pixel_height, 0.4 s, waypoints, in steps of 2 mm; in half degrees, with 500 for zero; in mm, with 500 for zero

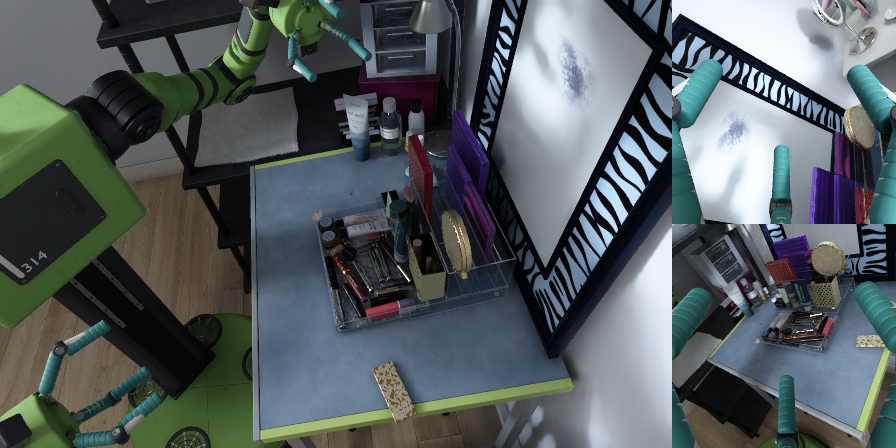R -296 488 205, 73 7 68, 68 -14 -72, 102. L -46 369 595, 50 7 -86, -80 42 -43, 93. Camera 1619, -11 78 61, 99 14 0

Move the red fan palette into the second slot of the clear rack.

R138362566500500500501 L387093571496448509463
